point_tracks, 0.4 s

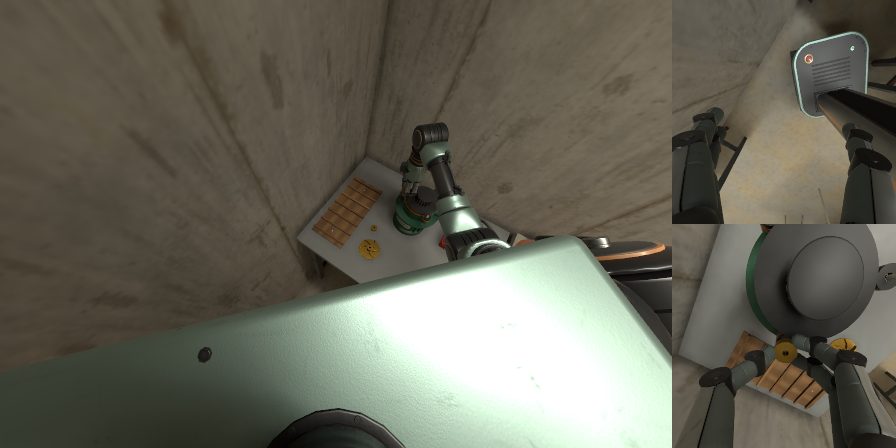R 250 -129 809, 0 44 90, -1 90 -44, 15, tips 0 -17 145, 12 16 146, -12 14 146. L -272 450 686, 0 44 90, 100 4 -2, 126, tips 0 75 146, 12 -74 147, -12 -74 147. Base. Camera 867, 0 -44 -90
0: (414.9, 165.1, 0.701)
1: (403.5, 183.4, 0.816)
2: (404.7, 191.4, 0.801)
3: (0.000, -0.017, 0.145)
4: (0.012, 0.016, 0.146)
5: (-0.012, 0.014, 0.146)
10: (229.5, 377.4, 0.578)
11: (269.8, 371.3, 0.684)
12: (222.4, 369.1, 0.687)
13: (0.000, 0.075, 0.146)
14: (0.012, -0.074, 0.147)
15: (-0.012, -0.074, 0.147)
base: (0.000, 0.000, 0.000)

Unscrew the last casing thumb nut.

0: (415.9, 163.9, 0.695)
1: (405.4, 182.0, 0.811)
2: (404.5, 190.8, 0.795)
3: (0.000, -0.019, 0.145)
4: (0.012, 0.019, 0.146)
5: (-0.012, 0.017, 0.147)
10: (229.6, 377.5, 0.577)
11: (269.9, 371.4, 0.684)
12: (222.4, 369.1, 0.687)
13: (0.000, 0.075, 0.145)
